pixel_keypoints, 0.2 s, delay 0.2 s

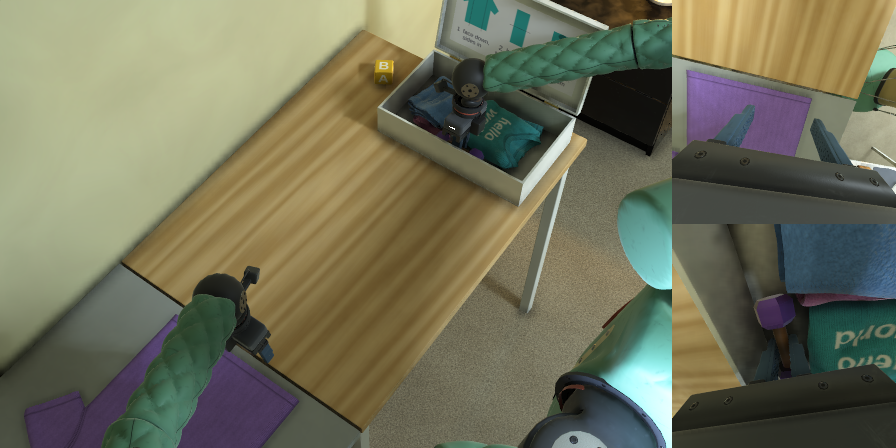R 284 -173 2115, -4 66 75, 60 -58 55, 15. L -159 219 1680, 15 45 88, 80 47 -38, 79. Base. Camera 1670, -4 -58 -81

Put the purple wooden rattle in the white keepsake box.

R628334504617396504624386503 L397641500433697500393655500 B500500500
